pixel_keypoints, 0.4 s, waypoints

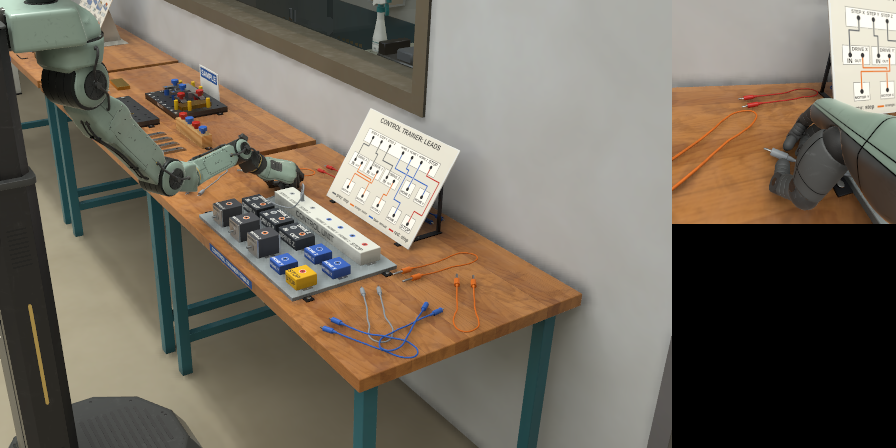R -164 -121 2693, 5 52 85, 100 -8 -1, 7, tips 23 38 128, 24 75 130, 8 53 90, -13 48 80. Base. Camera 1078, 1 -90 -44

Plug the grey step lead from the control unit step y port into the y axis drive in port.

R445413501447444500452444501t499504501i500495500m500500500r500500500 B500500500
